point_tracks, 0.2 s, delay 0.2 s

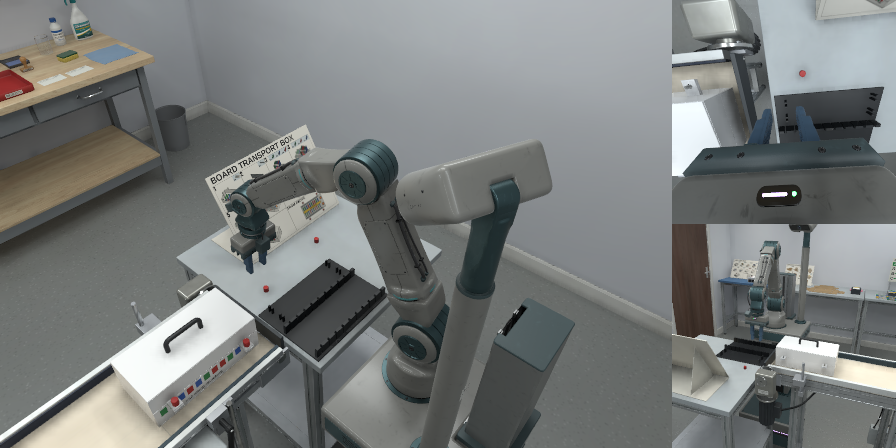R -209 105 1303, -4 74 67, 66 -49 57, 34. Base. Camera 1090, -1 -76 -65
0: (251.9, 229.8, 1.222)
1: (247.4, 268.7, 1.287)
2: (262.8, 257.6, 1.318)
base: (0.000, 0.000, 0.000)

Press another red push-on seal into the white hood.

0: (258.0, 235.0, 1.314)
1: (254.7, 272.0, 1.377)
2: (269.1, 261.7, 1.408)
